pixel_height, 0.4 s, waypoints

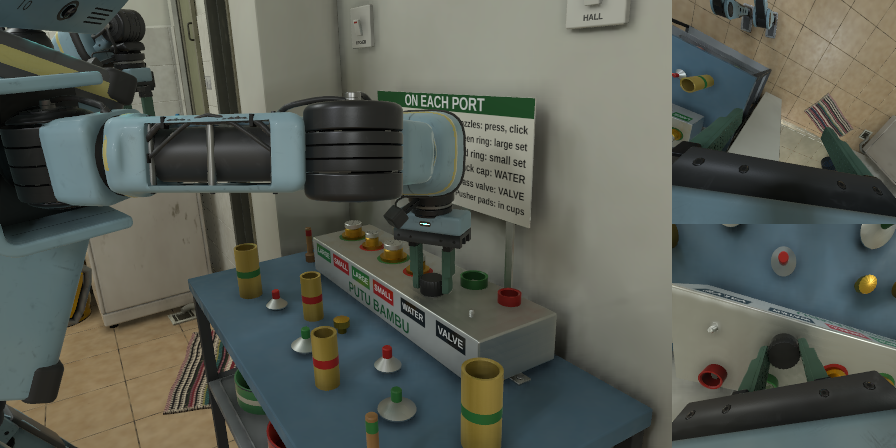R 133 358 784, 0 100 0, -83 0 56, 39. L -450 117 1199, 0 100 1, -66 -1 75, 110. Base. Camera 463, -2 30 95, 100 7 0

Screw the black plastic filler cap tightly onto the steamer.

R431281105500535500461 L139124346499500500500 B500500500
